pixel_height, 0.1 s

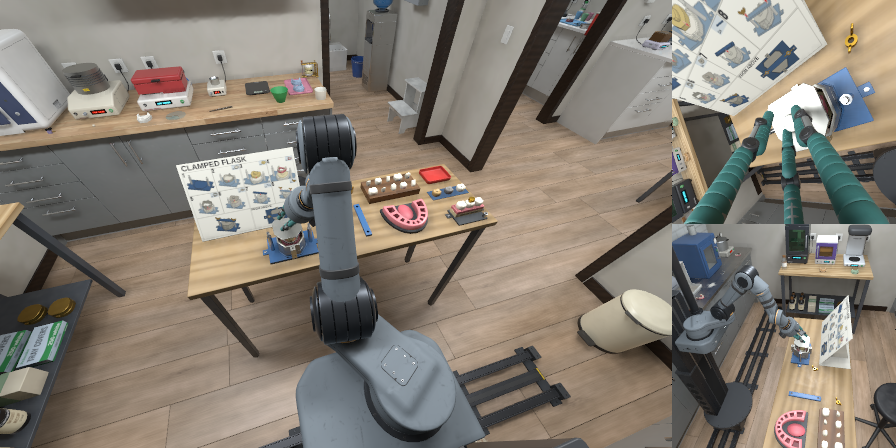R -178 676 599, -48 82 32, 82 29 49, 32. Base. Camera 819, 0 75 66, 100 0 0

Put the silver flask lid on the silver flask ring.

R285223131500500500468
